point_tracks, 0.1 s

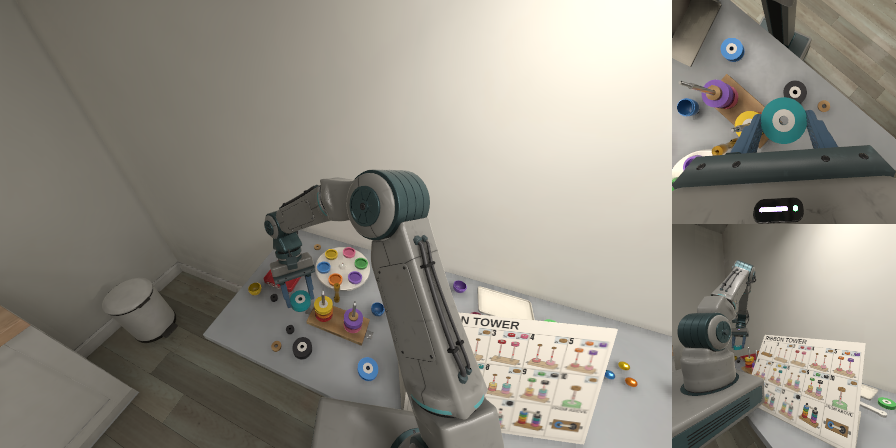R -102 211 703, 18 95 26, -92 25 -31, 56. Base. Camera 779, 0 -76 -65
0: (289.5, 258.8, 0.672)
1: (311.7, 292.9, 0.715)
2: (285.9, 302.2, 0.691)
base: (0.000, 0.000, 0.000)

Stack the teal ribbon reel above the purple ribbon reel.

0: (309.2, 255.3, 0.659)
1: (328.7, 291.5, 0.698)
2: (306.0, 299.0, 0.680)
base: (0.000, 0.000, 0.001)
